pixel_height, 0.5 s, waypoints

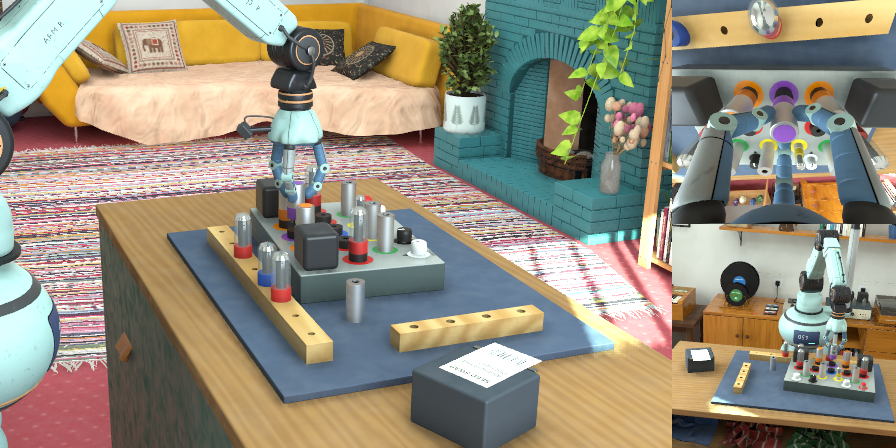R -63 501 1733, 0 100 0, 22 0 98, 24, tips 0 -19 146, 17 10 146, -18 11 146. Base. Camera 646, 0 31 95, 100 -1 0

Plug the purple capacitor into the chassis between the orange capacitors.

R295194140502500499485t500520490i471485481m527484482
